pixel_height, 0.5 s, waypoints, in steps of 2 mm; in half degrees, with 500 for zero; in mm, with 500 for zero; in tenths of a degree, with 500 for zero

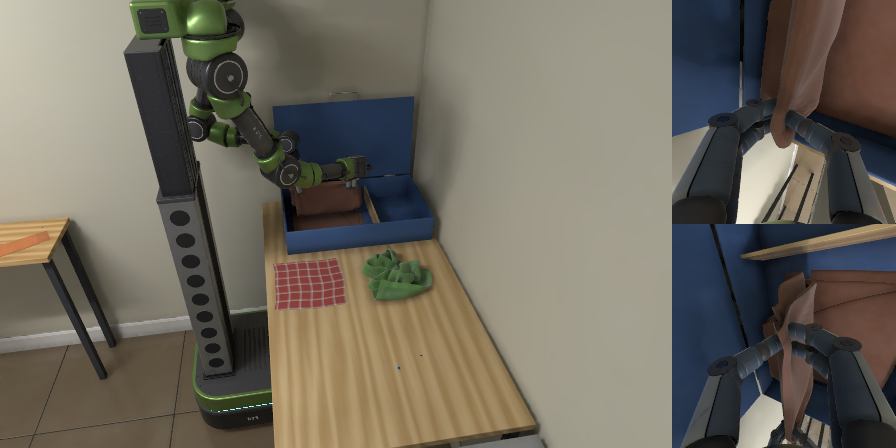R 39 999 1667, -7 89 46, 14 46 -88, 2, tips 0 -8 141, 12 11 145, -12 11 145. L -163 999 1639, 4 86 51, 20 49 -85, 2, tips 0 8 141, 12 -11 146, -12 -10 145. Base. Camera 1963, -1 59 81, 100 1 0

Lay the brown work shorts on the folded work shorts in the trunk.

R353213448450500492498t500516491i500484493m500485493 L302217448445504506498t500484492i500518491m500517492 B500500500
